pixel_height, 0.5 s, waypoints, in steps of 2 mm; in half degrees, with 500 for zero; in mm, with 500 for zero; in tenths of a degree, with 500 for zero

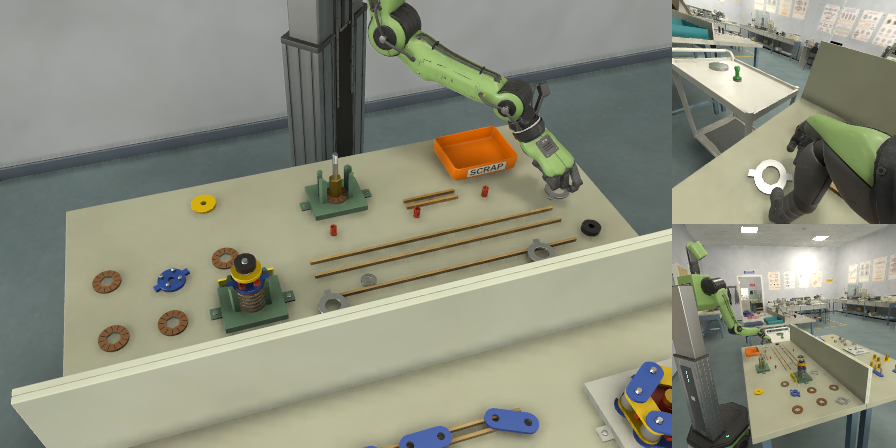R 471 911 1002, 27 95 18, 54 0 -84, 37, tips 15 11 113, 15 82 114, 6 44 75, -10 40 66. Base. Camera 1749, -1 72 69, 100 1 0

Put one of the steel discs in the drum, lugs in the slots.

R557187402500497500501t500500500i500500500m500500500r500500500 B500500500
